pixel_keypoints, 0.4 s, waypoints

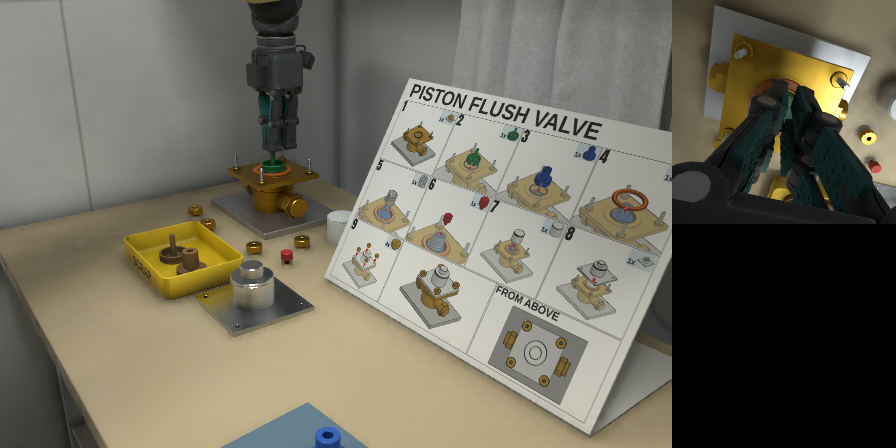R -96 -144 1155, 0 92 38, 56 32 -76, 7. Camera 437, 0 -92 -38

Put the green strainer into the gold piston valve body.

R441276503440380501446384506
